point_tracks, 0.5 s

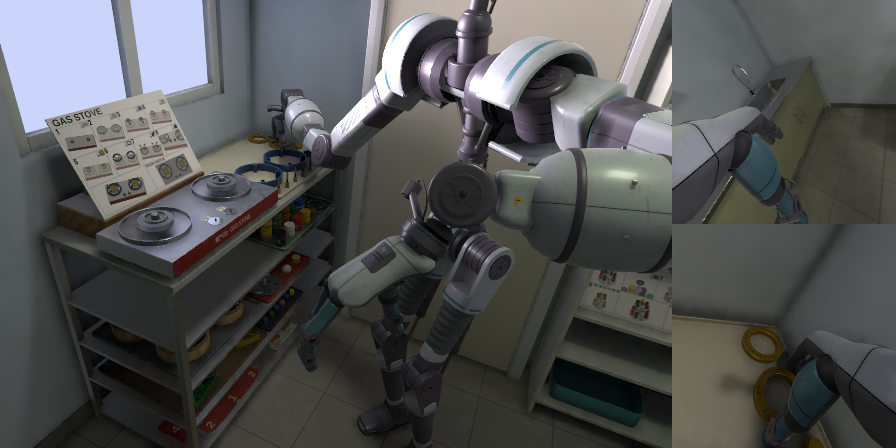R -263 -387 2075, -7 86 51, -38 -50 78, 72, tips 21 -5 153, 21 121 154, 9 54 93. L 26 163 646, -7 86 50, 90 -16 40, 119, tips 22 14 152, 30 -130 154, 6 -130 154. Base. Camera 755, 7 -86 -50
0: (278.2, 113.4, 2.014)
1: (280.8, 142.5, 2.039)
2: (275.1, 135.5, 2.111)
3: (0.021, -0.005, 0.153)
4: (0.021, 0.121, 0.154)
5: (0.009, 0.054, 0.093)
10: (361.9, 268.9, 0.586)
11: (394.5, 324.7, 0.674)
12: (308.4, 349.6, 0.619)
13: (0.022, 0.014, 0.152)
14: (0.030, -0.130, 0.154)
15: (0.006, -0.130, 0.154)
base: (0.000, 0.000, 0.000)

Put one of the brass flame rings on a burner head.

0: (278.3, 115.7, 2.019)
1: (280.3, 143.8, 2.053)
2: (275.9, 138.4, 2.108)
3: (0.021, 0.004, 0.154)
4: (0.022, 0.110, 0.154)
10: (361.9, 269.0, 0.586)
11: (394.5, 324.8, 0.674)
12: (308.4, 349.7, 0.619)
